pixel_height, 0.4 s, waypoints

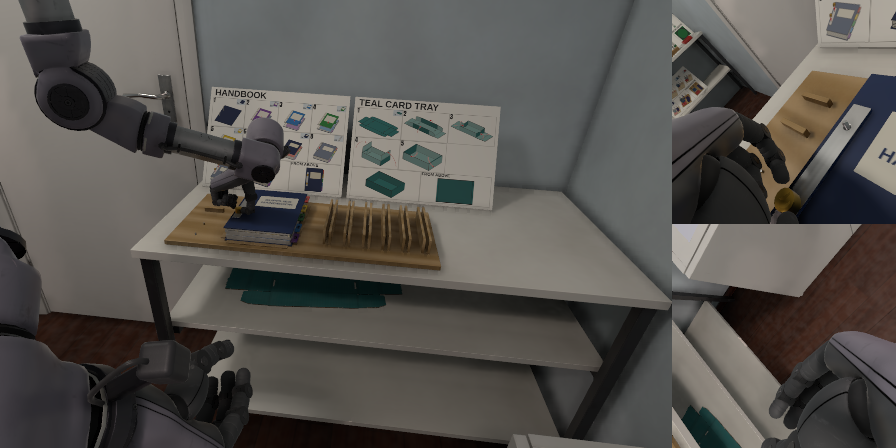R -88 307 265, 15 23 96, 33 91 -27, 16, tips 15 31 124, 22 62 125, 5 62 125, -12 63 122, -31 63 109. L -213 435 832, 2 100 0, 88 -1 -47, 12, tips 16 -28 108, 23 -66 109, 5 -44 74, -11 -40 66, -27 -38 59. Base. Camera 491, 2 48 88, 100 -5 0

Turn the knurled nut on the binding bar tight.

R228366183500500500501t500500500i500501500m500500501r500500500l500500500 L237212054499437502499t500500500i500501500m500500500r500500500l500500500 B500500500
